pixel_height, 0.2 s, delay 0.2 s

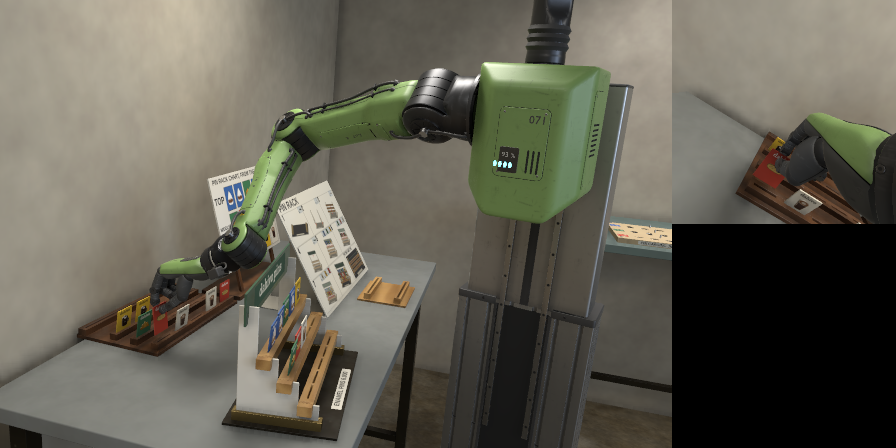R -314 462 1106, -32 94 8, -89 -33 30, 0, tips 20 49 120, 20 60 125, 5 35 76, -9 33 67. Base. Camera 552, 2 23 97, 100 -7 0

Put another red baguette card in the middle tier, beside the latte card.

R153299138487500508500t501506497i500492498m500499501r500499499 B500500500
